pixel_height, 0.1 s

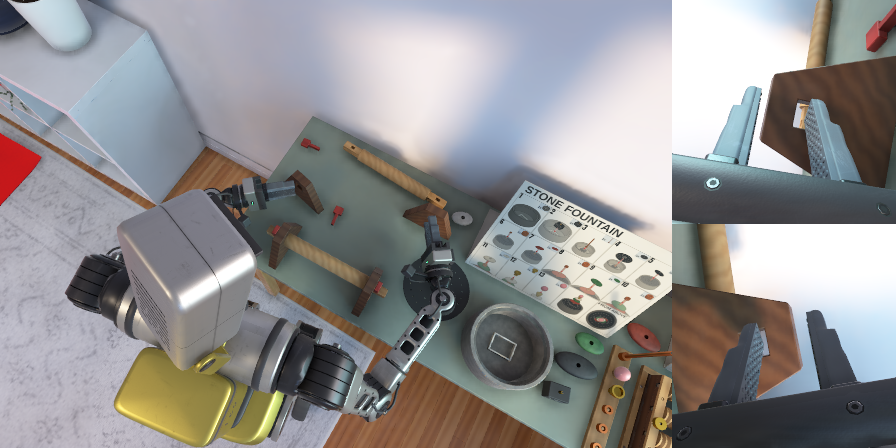R 281 1030 384, -6 3 100, 2 -100 3, 34. L -94 1035 484, 98 2 20, -2 100 -4, 34. Base. Camera 1141, 3 94 35, 100 -3 0

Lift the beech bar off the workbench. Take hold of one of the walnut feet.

R428220137486501506503 L287187111488504509505 B500500500
